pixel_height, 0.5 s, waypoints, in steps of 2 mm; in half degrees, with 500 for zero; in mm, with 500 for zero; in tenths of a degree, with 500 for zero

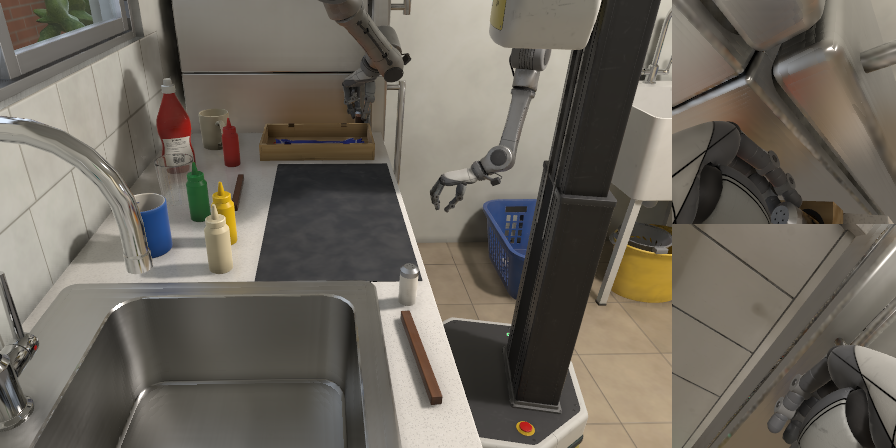R 347 738 1495, -26 97 5, -95 -26 17, 15, tips 16 35 135, 25 66 135, 7 66 135, -11 66 131. L 70 426 1467, -1 100 -2, 59 -1 -80, 20, tips 15 -30 134, 26 -65 135, 7 -67 136, -11 -46 60. Base. Camera 1400, 0 47 88, 100 0 0

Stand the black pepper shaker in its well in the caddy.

R442205331500500500501t500500500m500500500r500499500 L359113487500500500511t499506500i500492500m500493500r500500501 B500500500
